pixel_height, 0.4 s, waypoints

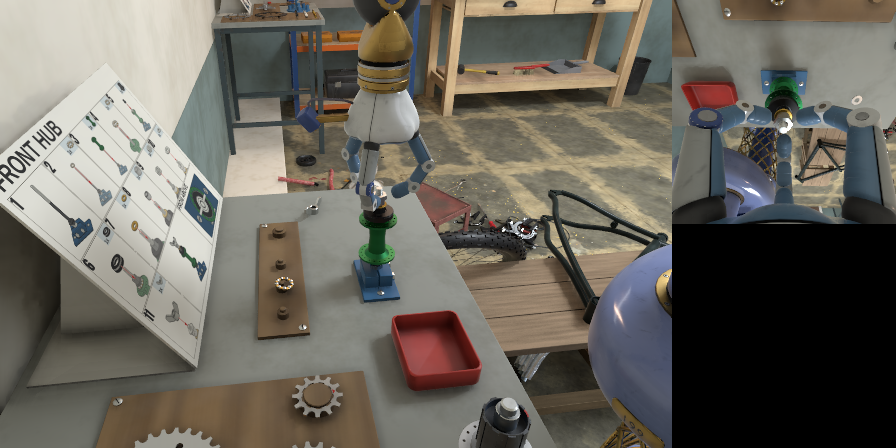R 55 312 567, 1 100 0, 38 0 93, 31, tips 0 -24 133, 20 12 132, -20 12 132. Base. Camera 451, -1 53 85, 100 1 0

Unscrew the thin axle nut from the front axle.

R378199136500500500494t500505499i497498500m503499500 B500500500
